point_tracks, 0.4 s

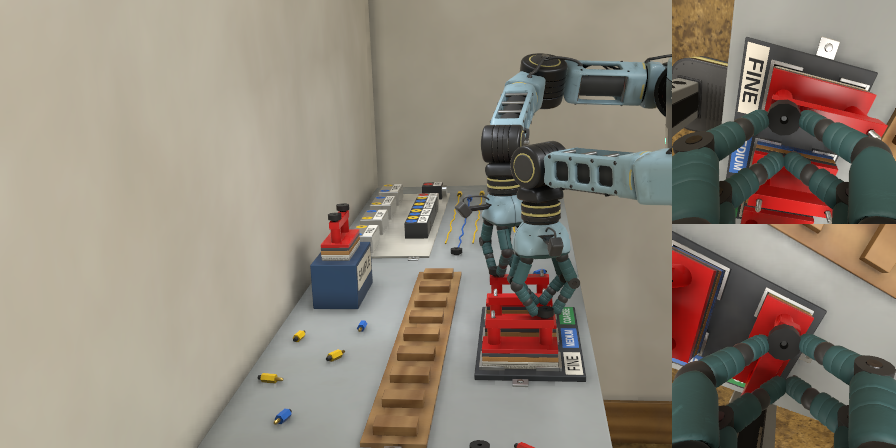R 305 74 1692, 6 97 24, -28 -22 94, 20, tips 18 -18 130, 19 18 131, -19 7 126, -19 -5 126. L 324 124 1481, 6 97 23, -100 7 -3, 20, tips 18 18 131, 19 -18 131, -19 -7 127, -19 7 127. Base. Camera 596, -6 -97 -24
0: (503.4, 199.0, 1.663)
1: (509.8, 267.1, 1.674)
2: (499.9, 261.4, 1.711)
3: (0.018, -0.018, 0.130)
4: (0.019, 0.018, 0.131)
5: (-0.019, 0.007, 0.126)
6: (-0.019, -0.005, 0.126)
10: (540.1, 228.0, 1.453)
11: (528.4, 302.9, 1.481)
12: (553.6, 301.0, 1.482)
13: (0.018, 0.018, 0.131)
14: (0.019, -0.018, 0.131)
15: (-0.019, -0.007, 0.127)
16: (-0.019, 0.007, 0.127)
base: (0.000, 0.000, 0.000)

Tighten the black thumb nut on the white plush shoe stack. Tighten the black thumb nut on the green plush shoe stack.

0: (502.1, 201.2, 1.646)
1: (499.2, 268.7, 1.667)
2: (507.7, 265.3, 1.683)
3: (0.019, -0.007, 0.126)
4: (0.019, 0.001, 0.124)
5: (-0.019, 0.005, 0.125)
6: (-0.019, -0.002, 0.125)
10: (551.7, 229.1, 1.445)
11: (546.5, 301.6, 1.484)
12: (558.6, 305.4, 1.463)
13: (0.018, 0.013, 0.129)
14: (0.019, -0.011, 0.129)
15: (-0.019, -0.012, 0.130)
16: (-0.019, 0.011, 0.129)
